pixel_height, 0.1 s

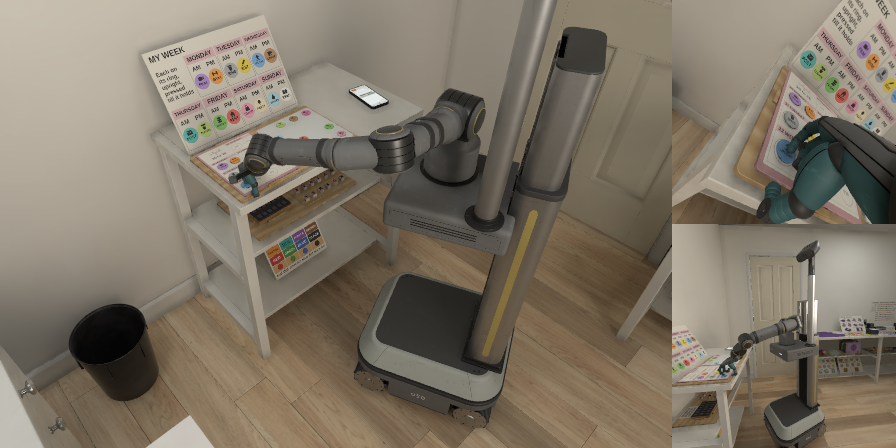R -238 860 1059, 0 100 0, -47 0 88, 25, tips 13 13 90, 13 65 91, 5 36 62. Base. Camera 877, -1 68 73, 100 1 0

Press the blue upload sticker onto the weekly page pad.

R249188020499500499500t500500500i499500501m500500500 B500500500
